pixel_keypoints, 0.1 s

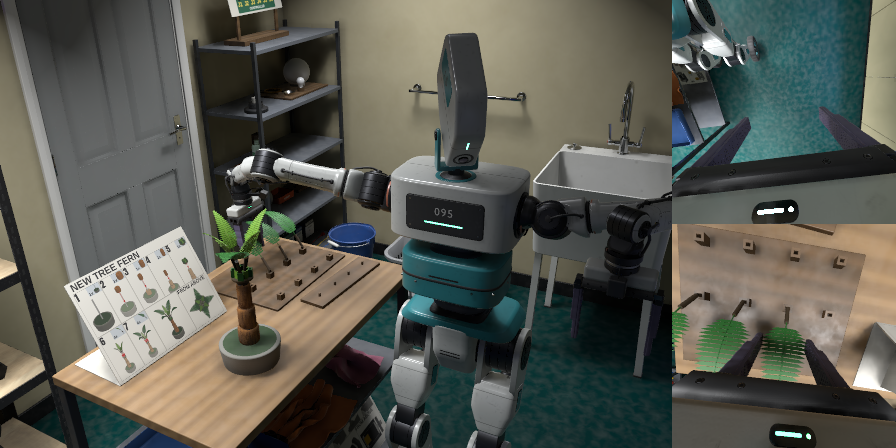R -282 82 2191, 14 92 36, -51 38 -77, 78. L 561 235 1320, 4 91 41, 86 17 -47, 128. Base. Camera 1069, -4 -91 -41

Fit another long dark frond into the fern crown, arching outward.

R410484499424525497409540501
